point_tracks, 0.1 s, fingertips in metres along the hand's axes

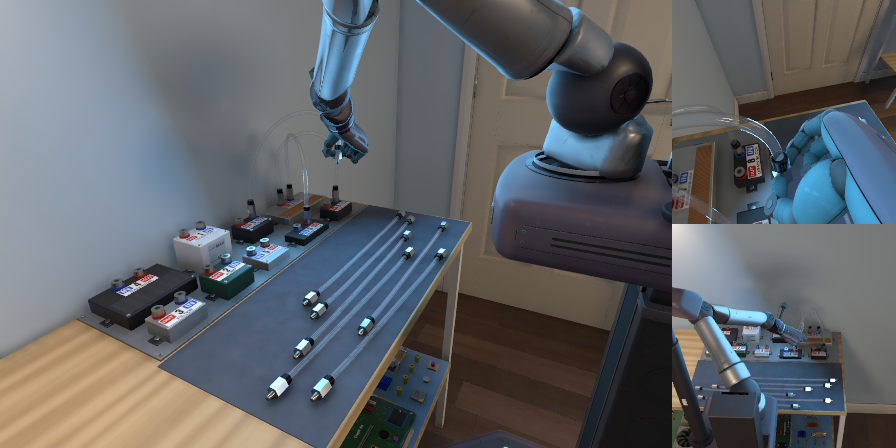R 3 -159 976, -37 56 74, 85 -12 51, 5, tips 20 32 108, 18 60 108, 6 45 63, -10 43 56, -22 41 51. Base. Camera 451, -3 -91 -40
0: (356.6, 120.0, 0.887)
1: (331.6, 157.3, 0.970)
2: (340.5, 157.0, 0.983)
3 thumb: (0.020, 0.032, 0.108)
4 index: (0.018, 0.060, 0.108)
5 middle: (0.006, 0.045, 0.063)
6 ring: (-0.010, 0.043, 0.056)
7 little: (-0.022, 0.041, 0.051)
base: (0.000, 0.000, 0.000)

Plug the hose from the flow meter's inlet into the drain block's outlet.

0: (358.6, 140.7, 0.936)
1: (332.8, 169.4, 1.025)
2: (339.0, 168.1, 1.037)
3 thumb: (0.021, 0.057, 0.089)
4 index: (0.024, 0.035, 0.089)
5 middle: (0.006, 0.045, 0.064)
6 ring: (-0.011, 0.042, 0.056)
7 little: (-0.021, 0.041, 0.051)
